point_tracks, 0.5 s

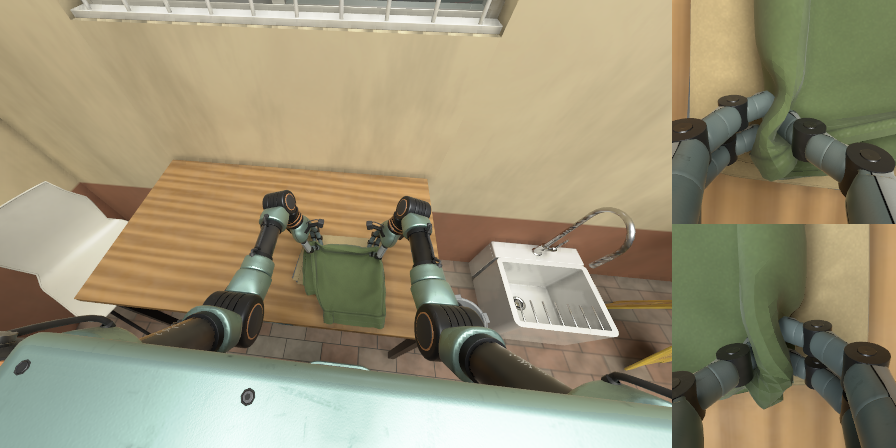R 126 87 839, -35 52 78, 9 -81 58, 3, tips 0 -18 145, 12 3 147, -12 3 145. L -68 78 844, 38 57 73, -10 81 -58, 1, tips 0 2 144, 12 -13 148, -12 -19 145. Base. Camera 820, 0 -56 -83
0: (389.8, 230.8, 0.745)
1: (371.5, 251.0, 0.832)
2: (371.5, 245.1, 0.845)
3: (0.000, -0.018, 0.145)
4: (0.012, 0.003, 0.147)
5: (-0.012, 0.003, 0.145)
10: (298.8, 226.0, 0.756)
11: (315.1, 248.1, 0.838)
12: (316.0, 242.8, 0.850)
13: (0.000, 0.002, 0.144)
14: (0.012, -0.013, 0.148)
15: (-0.012, -0.019, 0.145)
base: (0.000, 0.000, 0.000)

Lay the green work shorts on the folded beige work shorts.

0: (386.5, 224.0, 0.771)
1: (371.1, 245.0, 0.858)
2: (371.1, 240.3, 0.870)
3: (0.000, 0.005, 0.134)
4: (0.012, -0.016, 0.137)
5: (-0.012, -0.013, 0.138)
10: (302.4, 220.3, 0.781)
11: (316.0, 242.9, 0.863)
12: (316.8, 238.3, 0.875)
13: (0.000, -0.018, 0.132)
14: (0.012, 0.010, 0.138)
15: (-0.012, -0.010, 0.142)
